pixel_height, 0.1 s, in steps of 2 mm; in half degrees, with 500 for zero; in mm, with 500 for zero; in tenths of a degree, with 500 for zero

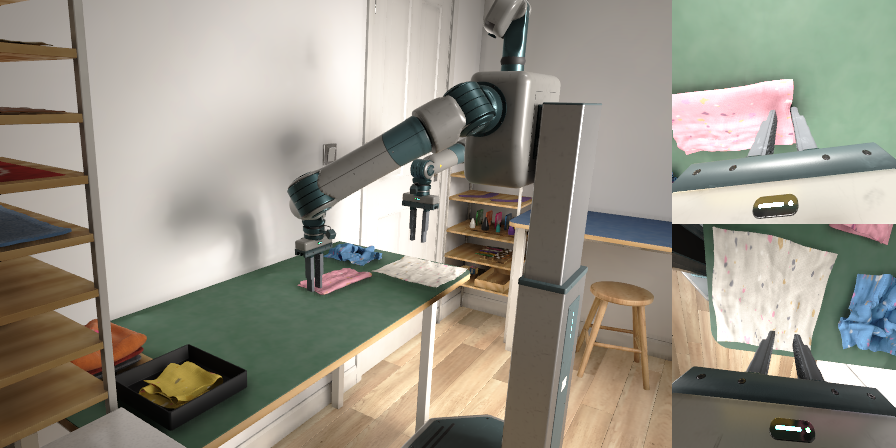R 318 509 1886, 0 100 -1, -81 0 59, 34. L -56 603 1612, 3 100 3, -65 4 -76, 27. Base. Camera 1396, 1 24 97, 100 -2 0

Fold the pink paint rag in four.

R417237444500500500500 L315285395500500500494 B500500500
